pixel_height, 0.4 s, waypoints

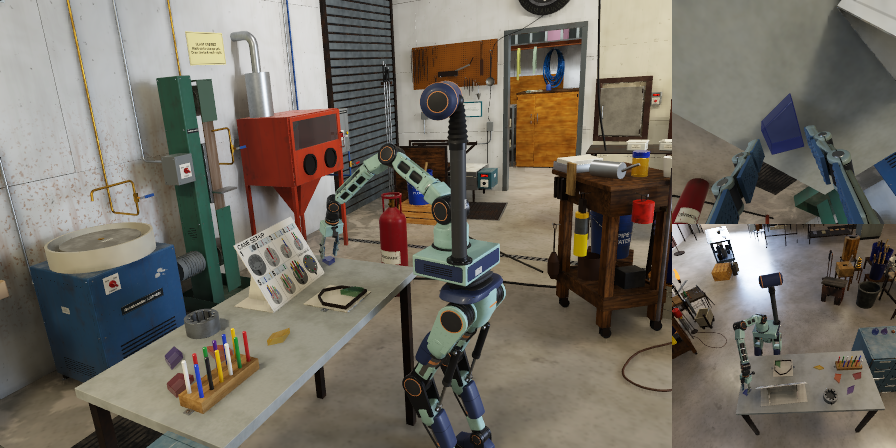R -100 799 2291, -16 94 31, -89 0 -46, 55. Base. Camera 850, -2 28 96, 100 8 0

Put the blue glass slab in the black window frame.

R328254039500500500500
